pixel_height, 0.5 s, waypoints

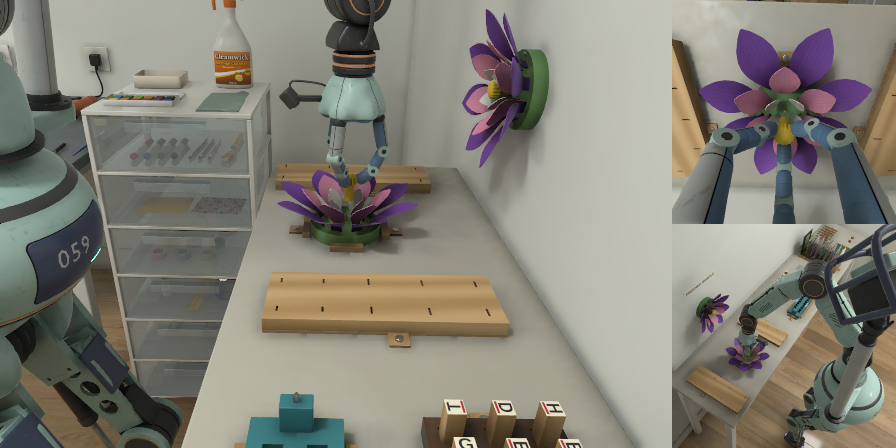R 28 268 715, 0 100 0, 48 0 88, 18, tips 0 -17 146, 15 9 146, -15 9 145. Base. Camera 365, 1 44 90, 100 -3 0

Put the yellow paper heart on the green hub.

R345178090500500500485t500508497i491495496m509495495
